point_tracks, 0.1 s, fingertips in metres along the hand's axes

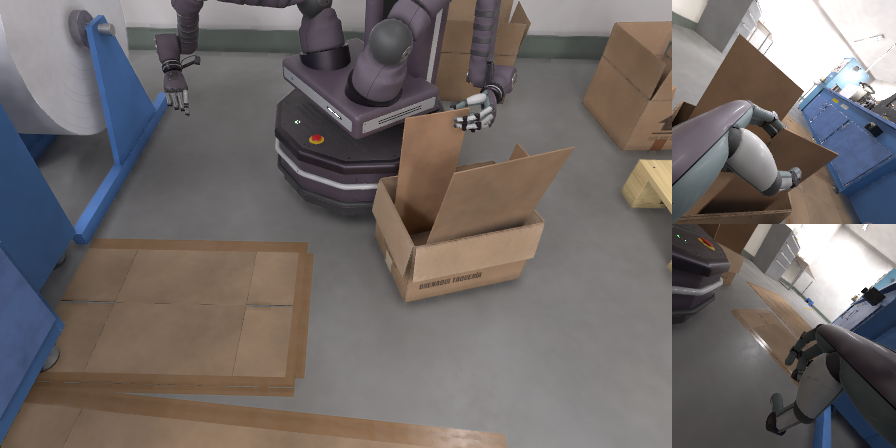R -511 -375 1554, 9 89 45, 33 40 -85, 27, tips 15 11 122, 15 72 122, 6 35 80, -9 32 71, -22 32 63. L 320 -289 1217, -92 36 -11, -33 -63 70, 36, tips 15 -17 139, 24 -67 140, 6 -68 141, -9 -33 67, -22 -32 60. Camera 1081, 0 -71 -71
0: (178.8, 78.9, 1.500)
1: (186.9, 113.4, 1.575)
2: (187.6, 116.1, 1.534)
3 thumb: (0.015, 0.011, 0.122)
4 index: (0.015, 0.072, 0.122)
5 middle: (0.006, 0.035, 0.080)
6 ring: (-0.009, 0.032, 0.071)
7 little: (-0.022, 0.032, 0.063)
10: (492.3, 101.5, 1.230)
11: (447.9, 111.5, 1.236)
12: (458.5, 121.1, 1.197)
13 thumb: (0.015, -0.017, 0.139)
14 index: (0.024, -0.067, 0.140)
15 middle: (0.006, -0.068, 0.141)
16 ring: (-0.009, -0.033, 0.067)
17 little: (-0.022, -0.032, 0.060)

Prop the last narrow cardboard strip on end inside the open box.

0: (178.7, 78.9, 1.500)
1: (186.9, 113.4, 1.575)
2: (187.6, 116.1, 1.534)
3 thumb: (0.015, 0.010, 0.123)
4 index: (0.015, 0.071, 0.122)
6 ring: (-0.009, 0.032, 0.070)
7 little: (-0.022, 0.032, 0.062)
10: (489.8, 99.6, 1.241)
11: (445.7, 109.5, 1.247)
12: (456.5, 118.6, 1.206)
13 thumb: (0.015, -0.016, 0.139)
14 index: (0.024, -0.068, 0.140)
15 middle: (0.006, -0.067, 0.141)
16 ring: (-0.009, -0.032, 0.069)
17 little: (-0.022, -0.032, 0.062)
